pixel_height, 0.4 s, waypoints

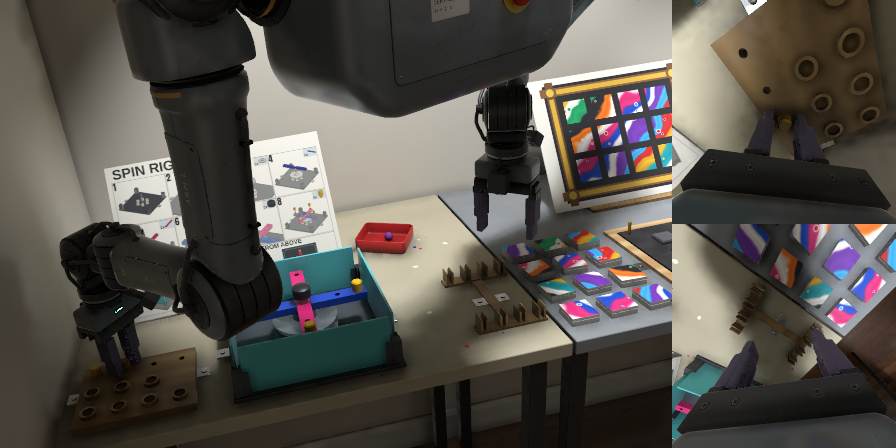R 238 511 1014, 0 100 0, 83 0 -55, 76. L -421 624 880, 0 100 0, -48 0 -88, 29. Base. Camera 645, -5 42 90, 99 11 0

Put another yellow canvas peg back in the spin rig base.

R506225134 L123361021500500500471
